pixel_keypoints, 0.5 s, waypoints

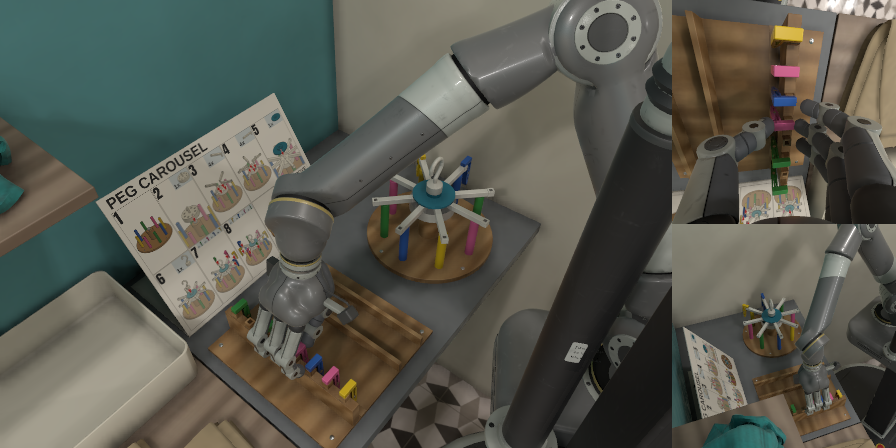R -63 199 878, -7 79 61, -65 43 -63, 25, tips 0 -25 176, 30 30 178, 0 24 181, -30 30 178. Base. Camera 847, -4 -70 -71

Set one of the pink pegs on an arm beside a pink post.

R462593485466663481453680492t500508497i500500500m500493498r500500500
